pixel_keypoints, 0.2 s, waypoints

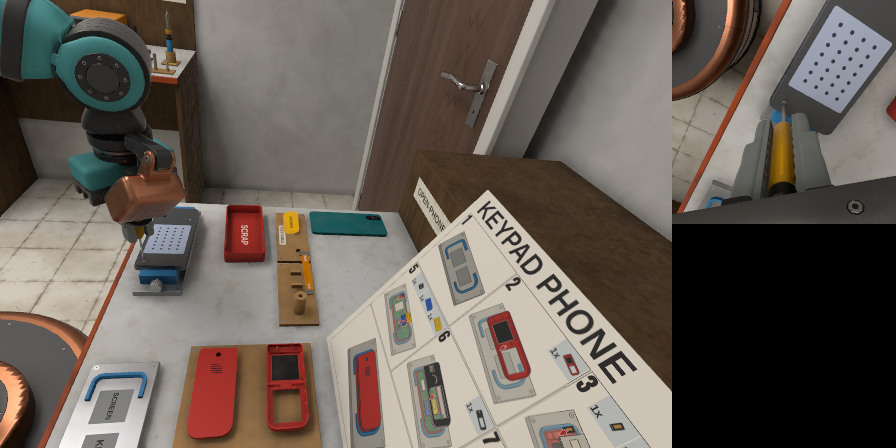R -283 8 534, -16 81 57, 62 -37 69, 14. Camera 450, 15 -81 -57

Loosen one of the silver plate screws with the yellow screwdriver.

R290397505300517511307504498
